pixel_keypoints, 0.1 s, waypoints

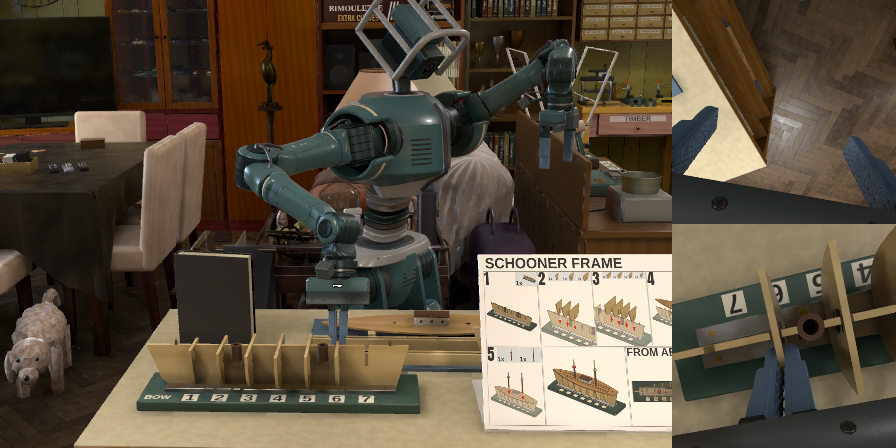R 4 217 1478, 0 100 -9, -100 0 6, 4. L 523 -152 1967, 2 97 25, 64 -20 74, 110. Base. Camera 667, -2 -97 -25

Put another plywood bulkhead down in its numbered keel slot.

R501582500507682500497682500 L720328499729398499705409499 B500500500
